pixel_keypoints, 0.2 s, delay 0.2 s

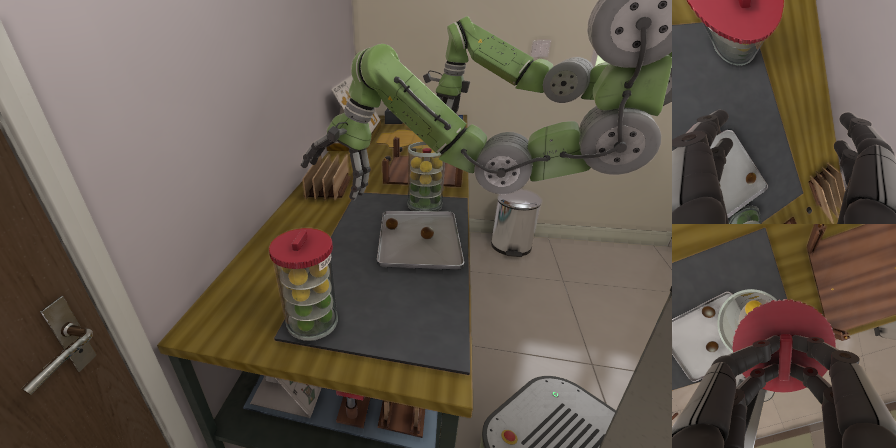R 341 -325 1199, -5 82 58, 54 -46 70, 6, tips 19 -9 145, 18 14 146, -18 11 146, -18 -11 145. L -7 -111 872, -34 77 54, -79 -55 29, 125, tips 19 71 147, 18 -71 147, -18 -70 147, -18 70 147. Base. Camera 632, -8 -86 -50

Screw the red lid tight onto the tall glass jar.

R594297490592357486592354482t500530480i500456468m500455465r500542470 L515358499473406498520451500t500499500i500500500m500500500r500500500 B500500500
